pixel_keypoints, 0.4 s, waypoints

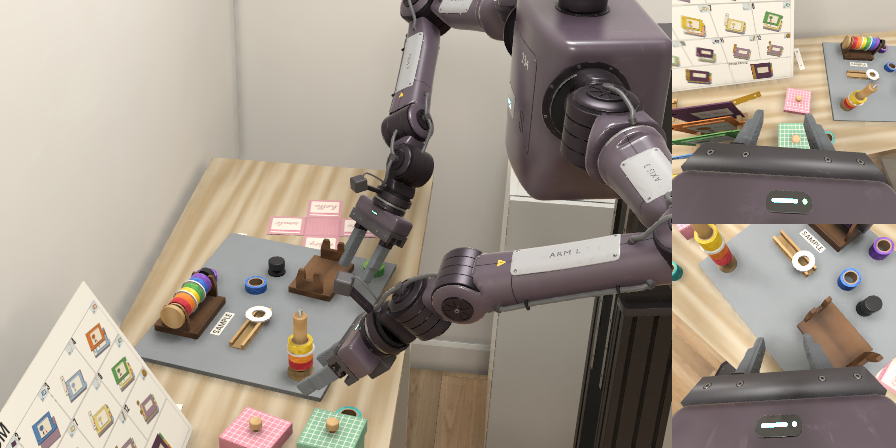R 37 79 2016, -45 88 16, -57 -42 70, 55. L -26 206 1556, -66 47 59, 38 -46 80, 58. Base. Camera 1171, 1 -86 -50

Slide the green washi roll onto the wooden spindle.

R567457549548552550525525550 L539665500 B500500500
